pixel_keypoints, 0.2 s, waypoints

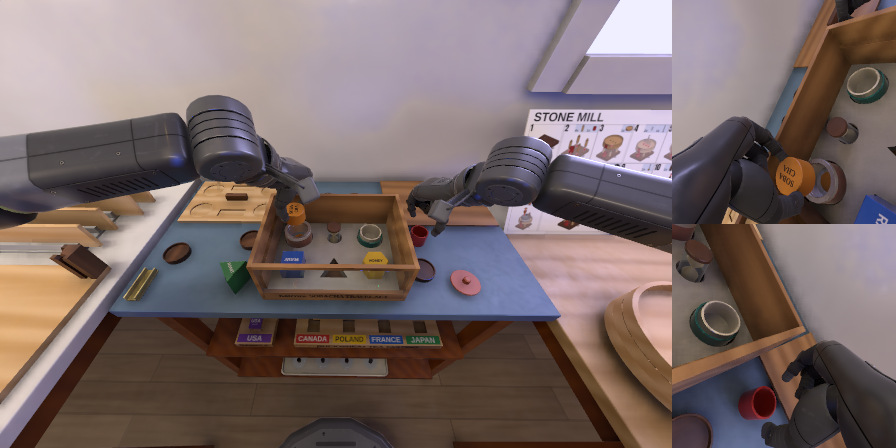R 200 -6 509, 15 62 77, -49 -63 60, 34, tips 15 13 124, 15 80 125, 6 44 75, -10 41 66, -22 39 60. L -87 -33 461, -15 60 78, -51 63 -58, 24, tips 15 -20 124, 16 -73 125, 7 -45 63, -10 -42 56, -22 -42 51. Base. Head 0 32. Camera 431, 0 -70 -72

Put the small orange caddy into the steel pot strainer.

R597434499594504503579485495t500501500i500500500m500500500r500499500l501500499 L460420543454493544463480524t501487497i501513497m500500500r500501501l501501501 B500500500 E500500
